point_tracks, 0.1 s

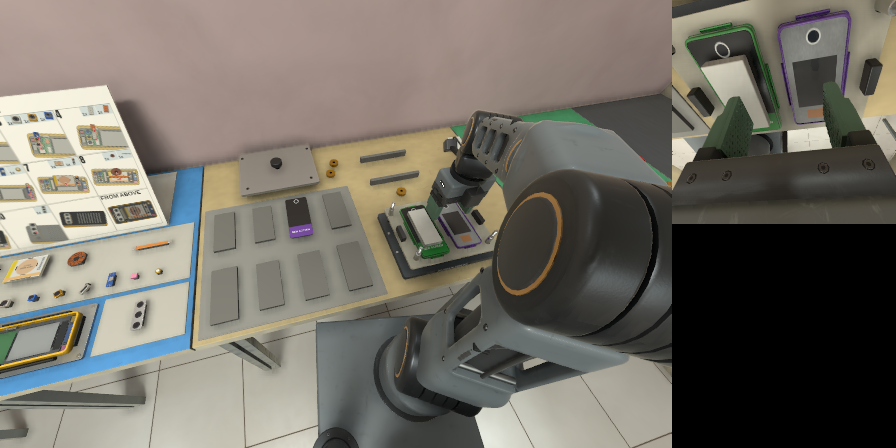R 254 -37 584, -1 58 81, 97 -19 15, 69. Base. Head -4 54. Camera 548, 0 -58 -81
0: (470.9, 165.9, 0.486)
1: (429.7, 210.2, 0.577)
2: (465.6, 203.0, 0.590)
base: (0.000, 0.000, 0.000)
head: (-0.072, 0.950)

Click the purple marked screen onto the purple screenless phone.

0: (445.0, 159.2, 0.481)
1: (407.4, 204.9, 0.572)
2: (444.3, 197.9, 0.584)
